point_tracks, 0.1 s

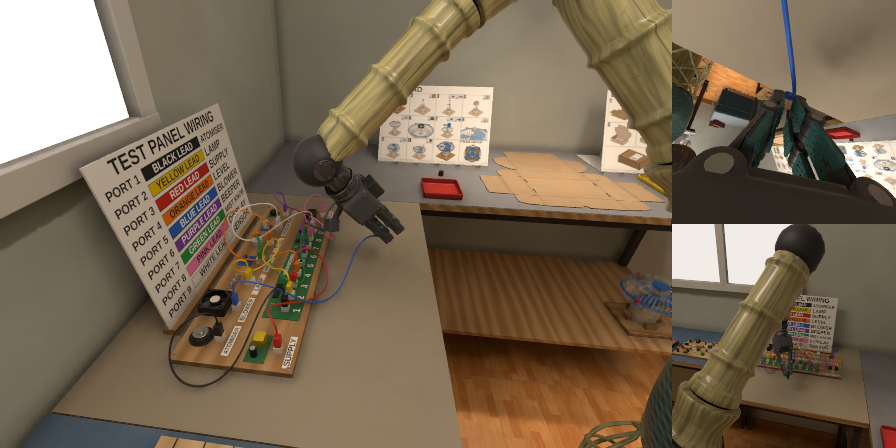R 112 9 714, 62 50 60, -28 -57 77, 11. Camera 462, 0 -86 -51
0: (354.5, 196.2, 0.642)
1: (390.7, 231.7, 0.702)
2: (384.8, 223.2, 0.726)

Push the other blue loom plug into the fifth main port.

0: (350.0, 184.5, 0.635)
1: (374.8, 230.2, 0.698)
2: (371.4, 222.8, 0.718)
